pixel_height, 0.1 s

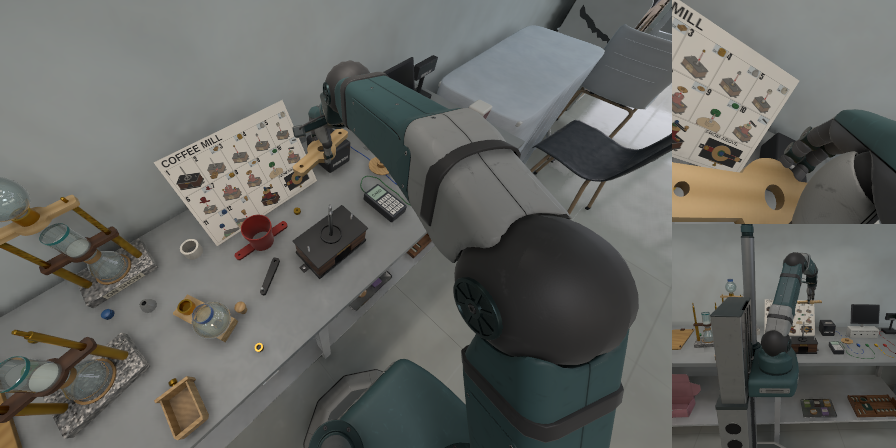R -32 446 502, 0 100 0, -33 0 94, 60, tips 15 11 124, 21 86 125, 4 84 125. Base. Head 50 57. Camera 788, 0 84 54, 100 0 0

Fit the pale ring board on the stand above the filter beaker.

R321147342500500500485t502531494i499479497m500490498 B478500500
